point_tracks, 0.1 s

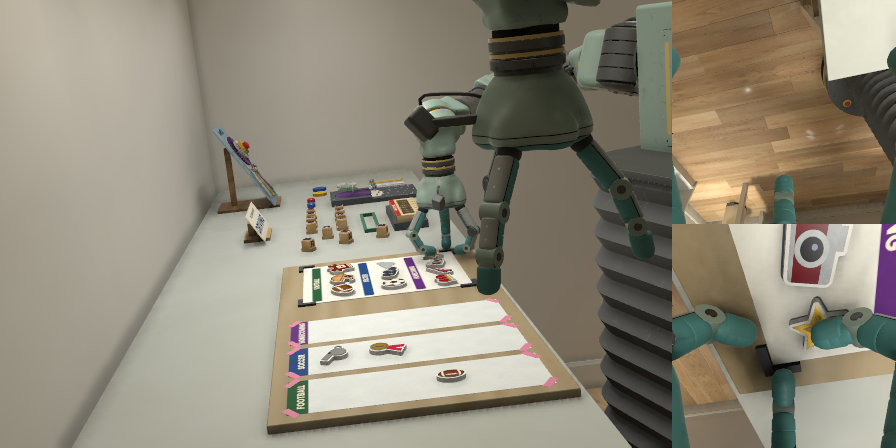R 204 53 1543, 11 97 22, -77 -6 64, 41, tips 0 -29 132, 24 14 131, -25 14 132. L 171 22 701, 12 97 22, -32 -17 93, 142, tips 0 82 147, 71 -41 147, -71 -41 147. Base. Camera 1251, -11 -97 -22
0: (439.5, 188.5, 1.517)
1: (458.9, 253.1, 1.524)
2: (431.0, 250.5, 1.563)
3: (0.000, -0.029, 0.132)
4: (0.024, 0.014, 0.131)
5: (-0.025, 0.014, 0.132)
10: (529.2, 106.2, 0.675)
11: (490.5, 231.1, 0.777)
12: (597.7, 270.2, 0.626)
13: (0.000, 0.082, 0.147)
14: (0.071, -0.041, 0.147)
15: (-0.071, -0.041, 0.147)
base: (0.000, 0.000, 0.000)

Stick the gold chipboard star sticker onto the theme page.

0: (438.9, 185.5, 1.516)
1: (457.6, 250.1, 1.524)
2: (431.7, 247.8, 1.560)
3: (0.000, -0.026, 0.132)
4: (0.023, 0.013, 0.132)
5: (-0.022, 0.013, 0.131)
10: (528.8, 106.1, 0.675)
11: (490.1, 230.9, 0.777)
12: (597.1, 270.2, 0.626)
